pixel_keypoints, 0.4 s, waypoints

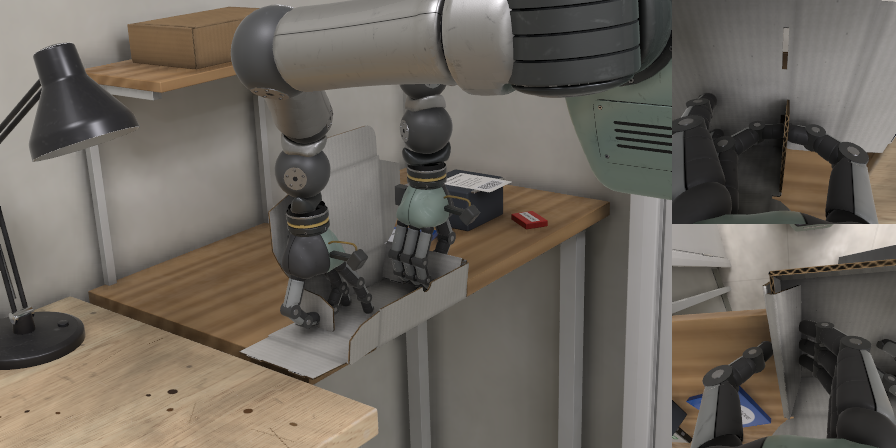R 144 73 1596, 4 93 38, -66 31 -68, 27, tips 0 -20 143, 23 25 147, 0 25 147, -23 24 147. L -24 143 1484, 9 93 36, -68 32 -66, 0, tips 0 10 127, 23 -81 144, 0 -5 130, -23 -81 143. Base. Camera 616, -6 -95 -32

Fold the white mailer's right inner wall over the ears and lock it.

R590461502596564497587571507t500509498i500490498m500488498r500489498 L476543502479660501488652501t500485491i500502501m500525481r500503501
